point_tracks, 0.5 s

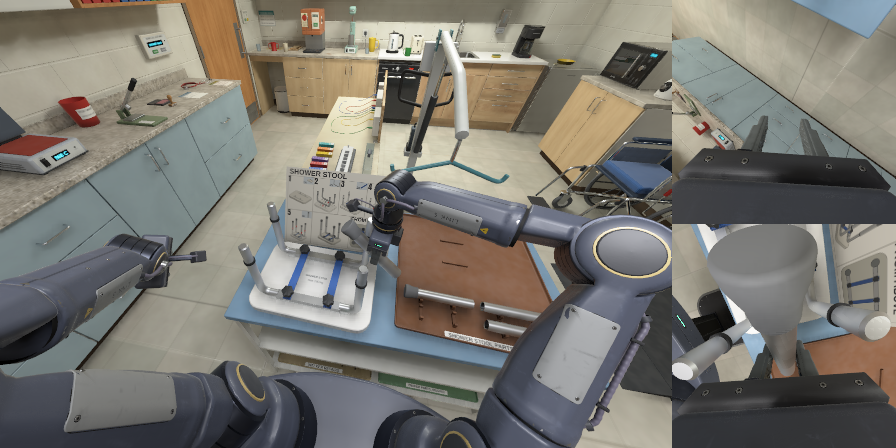R 111 85 631, -5 69 72, 37 -66 66, 30. L -435 100 585, -42 19 89, 3 98 -20, 45. Base. Camera 727, 0 -70 -71
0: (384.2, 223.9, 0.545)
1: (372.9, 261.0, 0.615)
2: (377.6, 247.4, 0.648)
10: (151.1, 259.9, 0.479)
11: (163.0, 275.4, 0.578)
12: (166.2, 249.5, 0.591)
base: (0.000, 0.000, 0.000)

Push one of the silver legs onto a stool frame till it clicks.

0: (354.5, 196.2, 0.531)
1: (335.2, 227.2, 0.616)
2: (338.4, 222.4, 0.629)
10: (151.0, 259.9, 0.479)
11: (163.0, 275.5, 0.578)
12: (166.2, 249.6, 0.592)
